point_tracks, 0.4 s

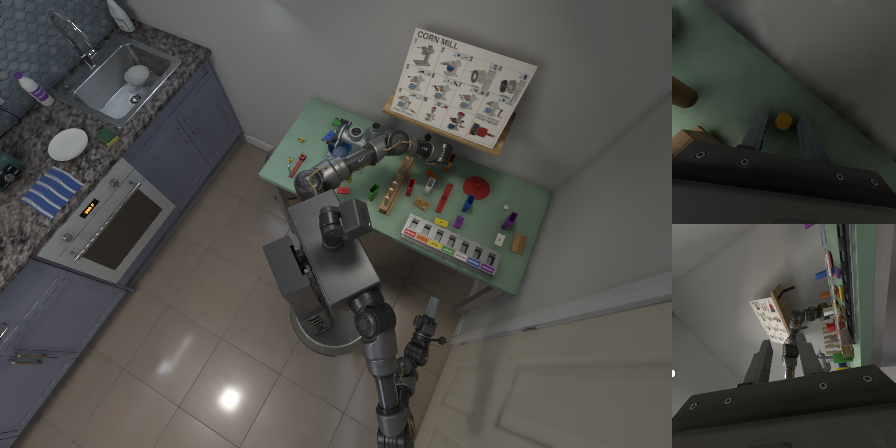R 374 292 1323, 34 -93 10, 2 11 99, 34. L 441 -355 1719, 2 -30 96, 100 -3 -3, 40. Base. Camera 1489, -5 -38 -92
0: (423.2, 330.1, 1.311)
1: (435.1, 300.5, 1.296)
2: (431.4, 298.9, 1.350)
10: (429.8, 153.9, 1.605)
11: (430.2, 151.1, 1.718)
12: (418.0, 151.6, 1.721)
base: (0.000, 0.000, 0.000)

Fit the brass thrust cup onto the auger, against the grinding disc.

0: (423.2, 330.2, 1.311)
1: (435.1, 300.6, 1.296)
2: (431.4, 299.1, 1.350)
10: (429.9, 154.0, 1.604)
11: (426.1, 151.3, 1.718)
12: (422.1, 151.5, 1.719)
